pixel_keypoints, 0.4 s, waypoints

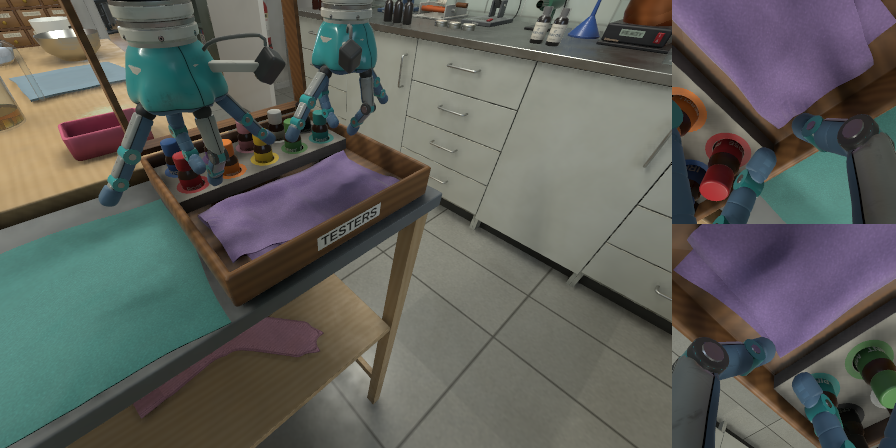R 10 -148 440, -2 75 66, -73 -46 51, 20, tips 0 -17 123, 96 0 108, 0 17 123, -96 0 108. L -147 -62 339, 0 75 66, 73 46 -51, 20, tips 0 16 124, 90 0 114, 0 -17 123, -95 0 110. Base. Head -29 41. Camera 1123, 0 -75 -66

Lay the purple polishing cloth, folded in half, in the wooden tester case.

R524137359528312386507303386t500500500i500500500m500500500r500500500 L312142297372383347354366349t500500500i504500497m500500500r498500498
